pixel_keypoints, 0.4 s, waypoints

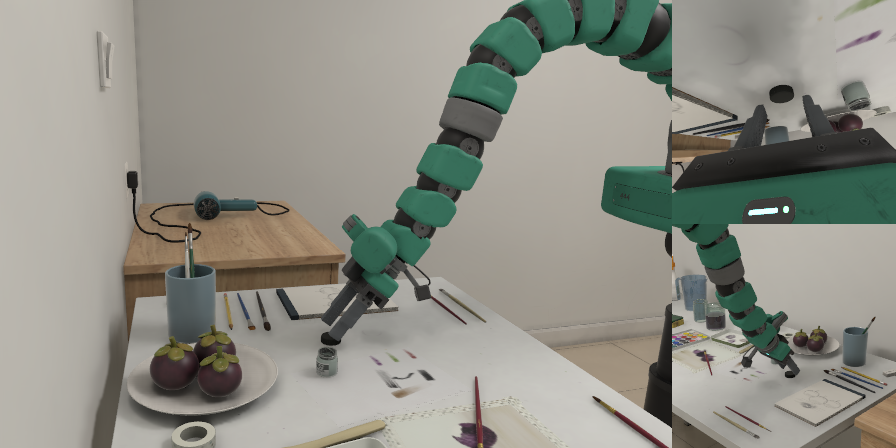R -4 166 889, -63 78 3, 22 22 -95, 51. Camera 385, 3 -98 -22

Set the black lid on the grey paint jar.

R541575502491646502501672502
